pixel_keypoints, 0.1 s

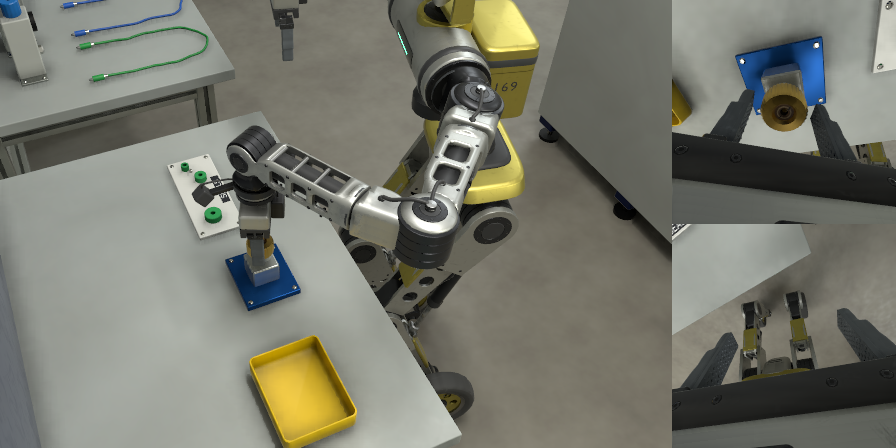R -102 -366 1454, -2 68 73, -17 -72 67, 110. L -130 33 1272, -2 68 73, -1 -73 68, 63. Base. Camera 1054, 2 -68 -73

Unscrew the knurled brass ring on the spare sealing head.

R445141500 L420454501422509495425548508 B500500500
